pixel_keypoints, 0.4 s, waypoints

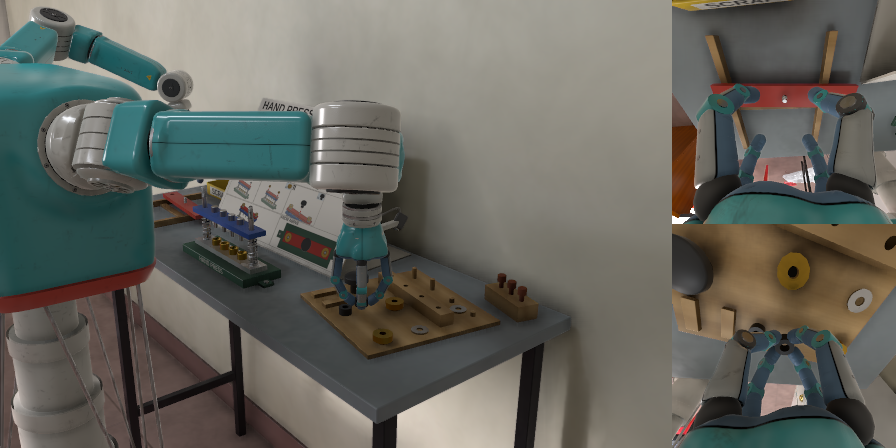R 40 116 1087, 1 95 33, -3 33 -94, 15, tips 0 -13 123, 14 0 123, 0 15 122, -14 0 123. L -362 -110 1636, 1 95 32, 98 6 -20, 70, tips 0 42 124, 42 0 123, 0 -42 123, -42 0 124. Base. Camera 506, -1 -95 -32

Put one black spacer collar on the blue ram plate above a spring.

R497440525498544518497551530t500508496i488500494m500488494r513500494 L343354500364431501330428500i500500500r501500499 B500500500
